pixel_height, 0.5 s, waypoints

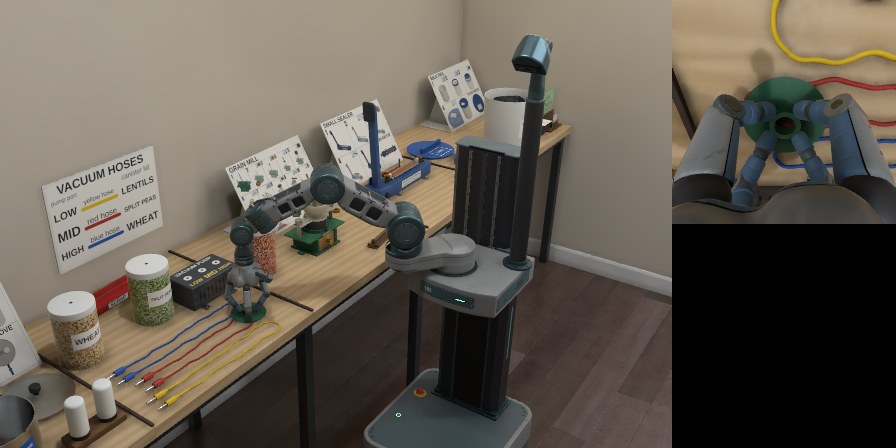R -286 1253 1934, 0 100 0, -99 0 -13, 34, tips 0 -26 158, 28 0 158, 0 27 158, -25 0 158. Base. Camera 1280, -1 45 89, 100 1 0

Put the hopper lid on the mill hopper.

R247302042500500500483t500511496i483500493m500484492r514500493 B500500500
